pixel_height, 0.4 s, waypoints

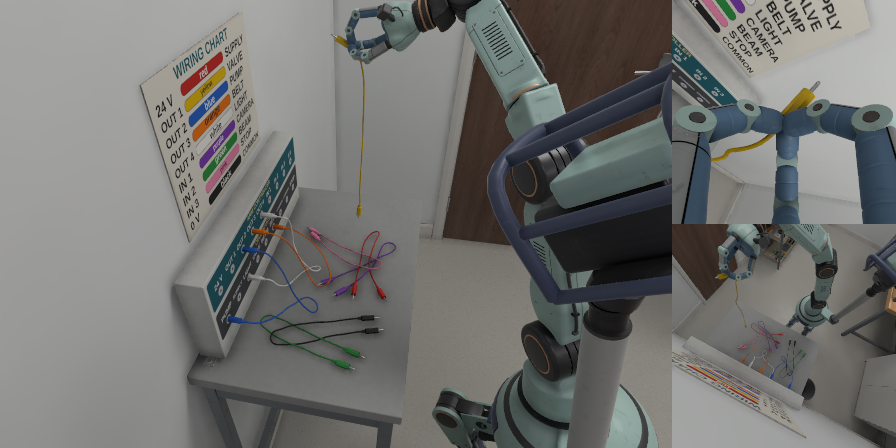R 22 304 942, -87 42 25, 4 -44 89, 1, tips 0 -9 133, 7 3 130, -6 7 135. Base. Camera 829, -1 64 77, 100 2 0

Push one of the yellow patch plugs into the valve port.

R348045525500500500499t500506496i496499498m508492493 B500500500
